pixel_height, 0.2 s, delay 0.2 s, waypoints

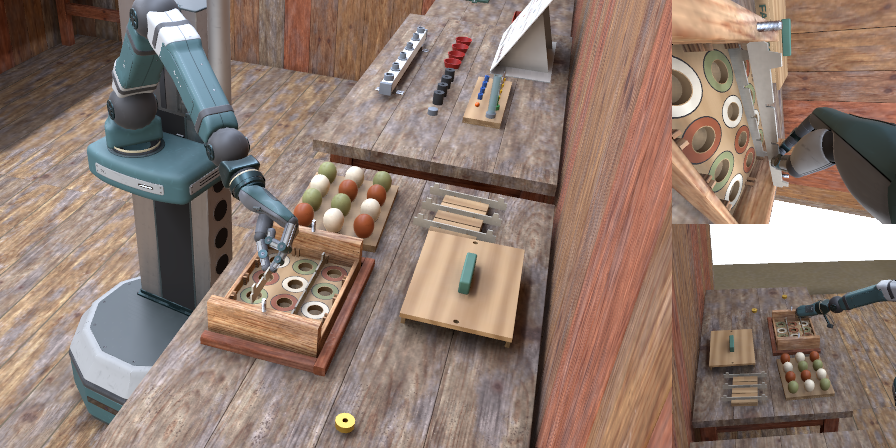R -71 766 1060, -10 68 -73, 94 -16 -28, 0, tips 16 41 124, 17 54 125, 6 45 63. Base. Camera 858, 3 54 84, 100 -6 0

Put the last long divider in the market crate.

R269268081501500501500t502509497i502490496m500500501 B500500500
